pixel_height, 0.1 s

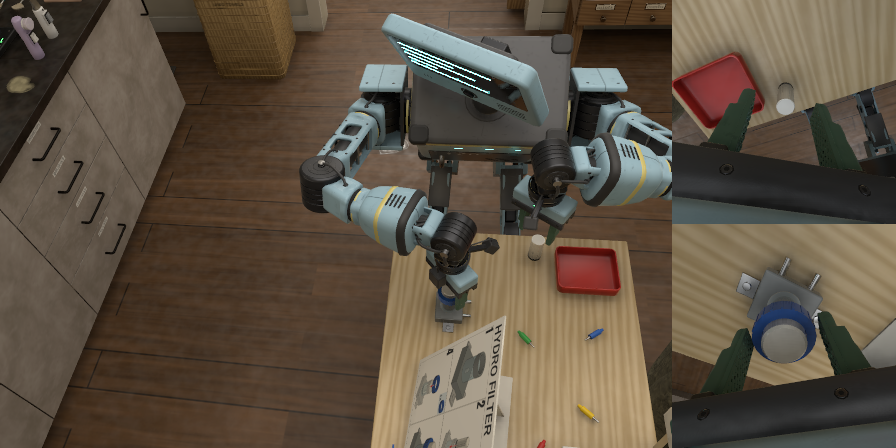R 107 1156 646, -1 100 0, 51 0 -86, 61. L 291 1059 724, 1 100 0, -72 1 69, 52. Base. Camera 1235, -10 80 59, 99 12 0

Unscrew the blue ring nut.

R449291079500500500475 L536230176 B500500500
